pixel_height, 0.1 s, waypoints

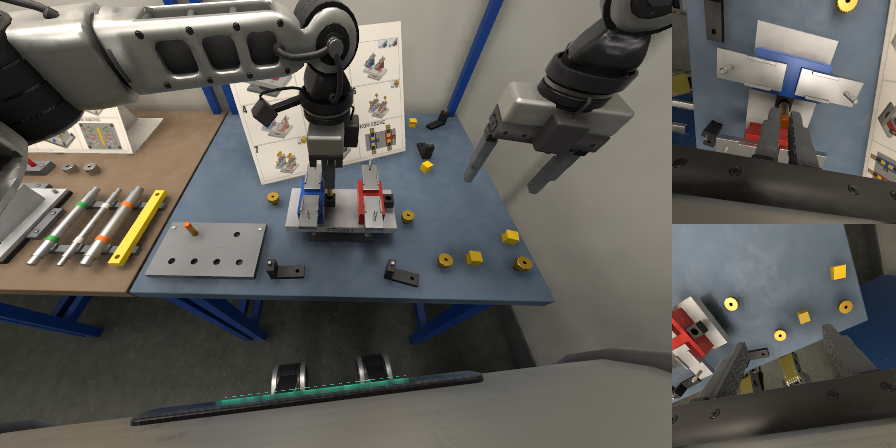R 253 242 259, 0 100 0, 96 0 -26, 82. L -12 290 309, 0 100 0, 3 0 100, 11. Base. Head -6 54. Camera 428, 0 81 58, 100 0 0

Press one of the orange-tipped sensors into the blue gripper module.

R502177186 L328180133500500500489 B500500500 E500499
